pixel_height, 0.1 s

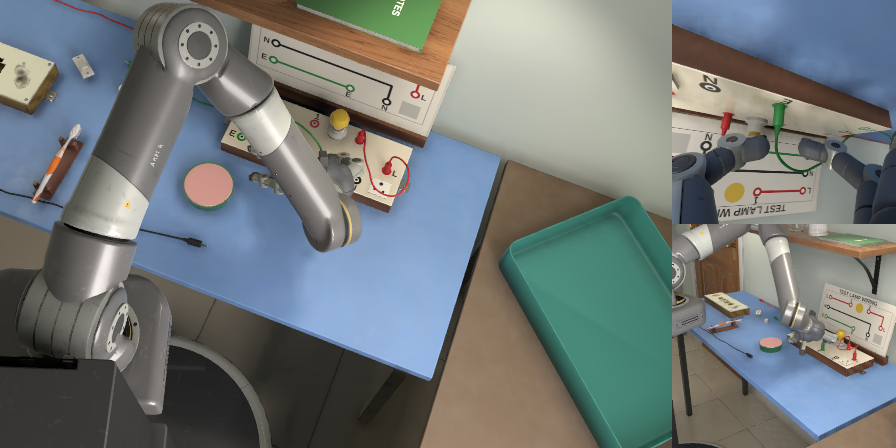R 109 1327 750, -4 62 78, -100 5 -8, 29, tips 0 -27 158, 30 123 158, 0 25 160, -30 123 159. Base. Camera 1410, 10 90 42, 99 -11 0

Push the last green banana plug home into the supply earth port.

R300161098498496501501t500500500i500502499m500501500r500502498 B500500500
